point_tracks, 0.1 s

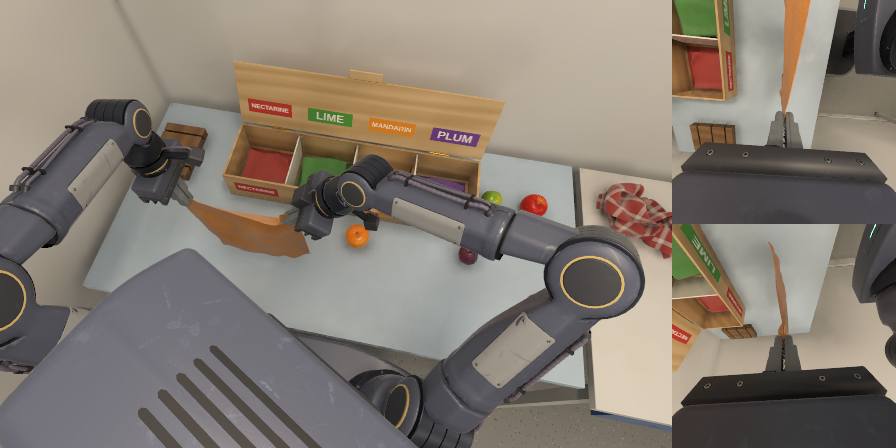R -88 -12 784, -60 23 76, -19 89 -42, 2. L -299 -51 801, 10 45 89, -20 89 -42, 2. Base. Camera 1003, 0 -43 -90
0: (325.8, 200.1, 0.693)
1: (290.7, 212.1, 0.789)
2: (288.0, 222.1, 0.780)
10: (153.4, 162.1, 0.694)
11: (182.0, 202.1, 0.797)
12: (185.9, 192.6, 0.806)
base: (0.000, 0.000, 0.000)

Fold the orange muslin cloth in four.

0: (325.8, 200.1, 0.693)
1: (290.7, 212.5, 0.788)
2: (288.2, 221.6, 0.780)
10: (153.4, 162.1, 0.694)
11: (182.1, 201.7, 0.797)
12: (185.7, 192.9, 0.805)
